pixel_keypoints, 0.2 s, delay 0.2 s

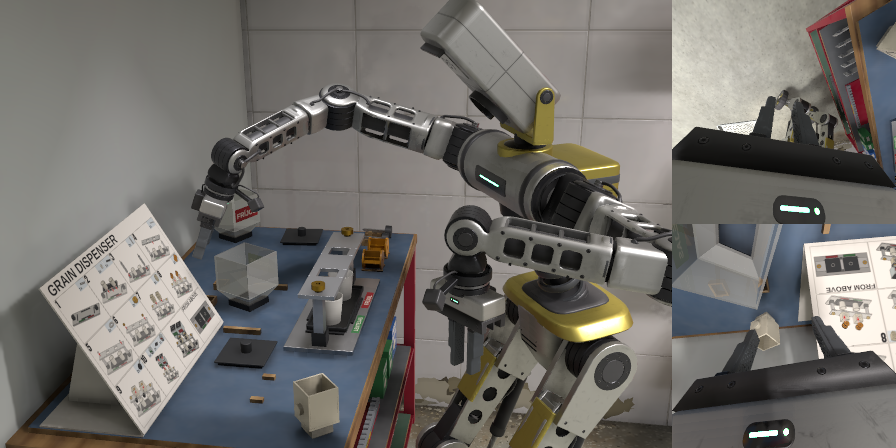R -284 45 1846, -33 88 34, -3 35 -94, 74. L 194 205 1304, 3 94 35, -58 -27 77, 24. Base. Camera 1628, -3 -94 -35

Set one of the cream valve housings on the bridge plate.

R358454534336516525337539527 B500500500
